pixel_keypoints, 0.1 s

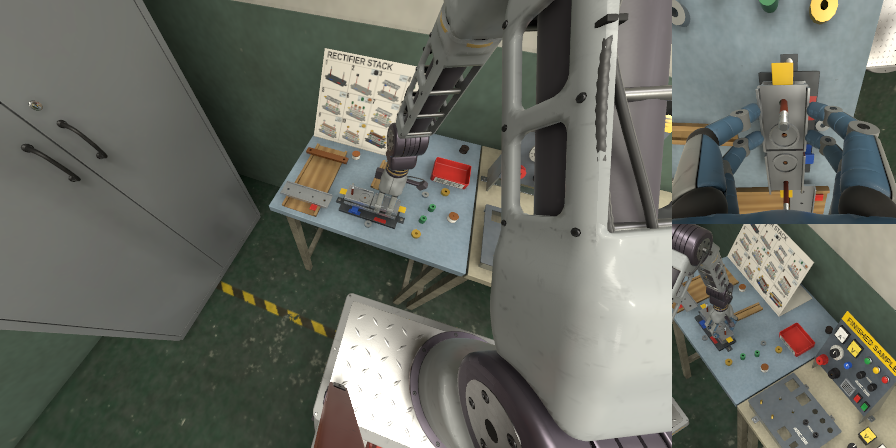R 162 -71 744, 0 48 88, -36 82 -45, 50, tips 18 -33 146, 18 33 146, -18 33 146, -18 -33 146. Camera 1502, 0 -48 -88

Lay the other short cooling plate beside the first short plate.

R557429500552451503546481497t500498500i500501501m500501501r500499501
